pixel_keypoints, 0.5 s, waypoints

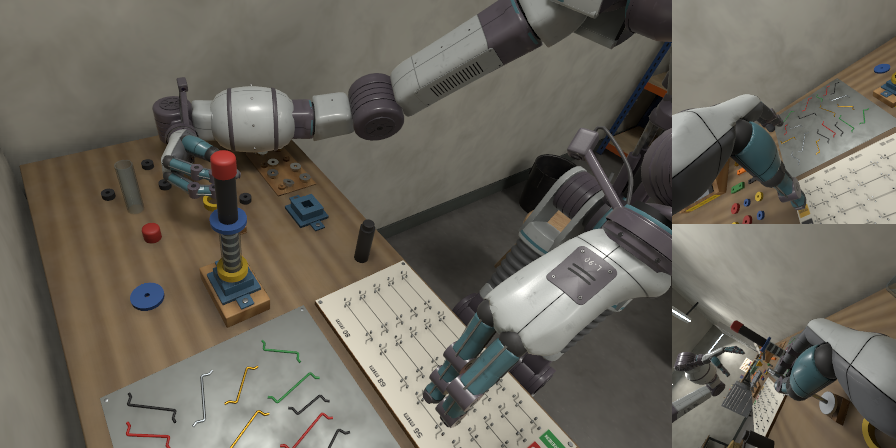R -204 -85 795, 88 39 -26, -46 58 -67, 5, tips 21 42 154, 30 67 155, 6 68 155. L 160 140 443, -11 71 69, 83 -32 46, 119, tips 21 13 152, 30 -130 154, 6 -130 154. Base. Camera 644, 11 -71 -69

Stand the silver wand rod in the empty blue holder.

R337391495391421493385429497t502518494i500491495m500496497 L706596499 B500500500
